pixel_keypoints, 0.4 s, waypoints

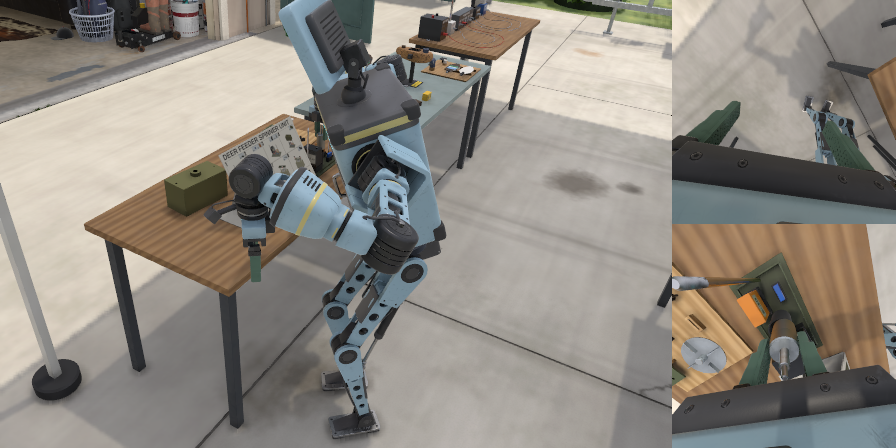R -62 -373 2345, -4 83 55, 72 41 -56, 36. L -179 77 1223, -5 83 55, -17 -55 82, 110. Base. Camera 1134, 5 -83 -55

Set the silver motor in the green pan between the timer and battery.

R484327500480365499487370502 L416482500 B500500500
